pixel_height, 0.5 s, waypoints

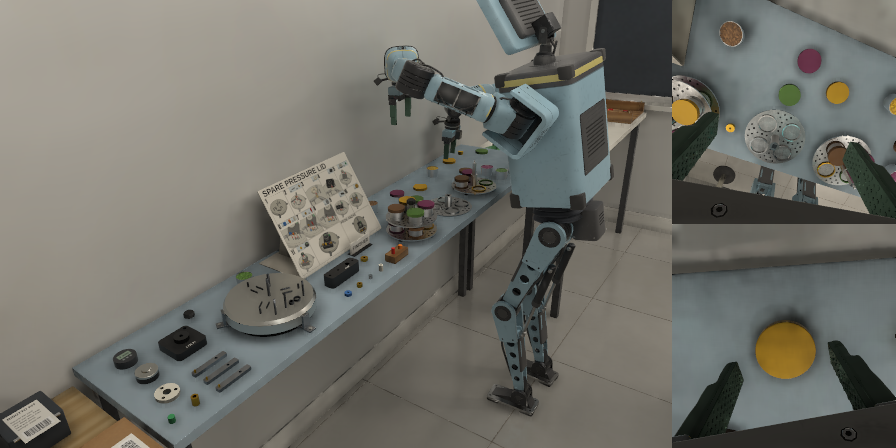R 458 852 2460, -6 100 5, 50 -1 86, 76. L 201 558 2049, 0 100 0, 52 0 86, 110. Base. Camera 895, -3 43 90, 100 7 0

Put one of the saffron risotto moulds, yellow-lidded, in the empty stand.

R448158015500500500500 L400116336500501500500 B500500500
